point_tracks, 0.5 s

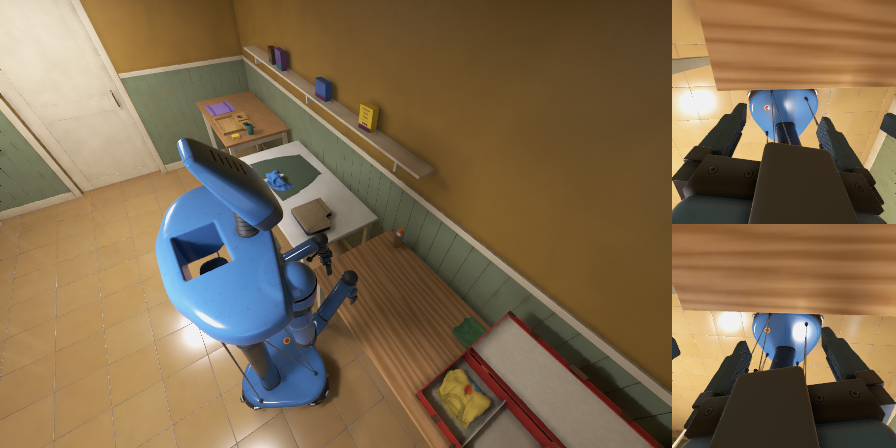R 53 379 1481, -6 56 83, 68 63 -38, 94. L -57 247 1592, 9 73 67, 40 59 -70, 94. Base. Camera 2364, 3 -68 -73
0: (347.0, 285.5, 1.382)
1: (337.7, 286.3, 1.503)
2: (352.4, 301.7, 1.460)
10: (322.4, 252.1, 1.511)
11: (328.8, 273.0, 1.552)
12: (321.4, 259.1, 1.632)
base: (0.000, 0.000, 0.000)

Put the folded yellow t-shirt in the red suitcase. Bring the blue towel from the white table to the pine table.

0: (346.9, 285.3, 1.383)
1: (337.6, 286.2, 1.504)
2: (352.3, 301.6, 1.460)
10: (322.3, 252.0, 1.512)
11: (328.7, 272.9, 1.553)
12: (321.4, 259.0, 1.633)
base: (0.000, 0.116, 0.002)
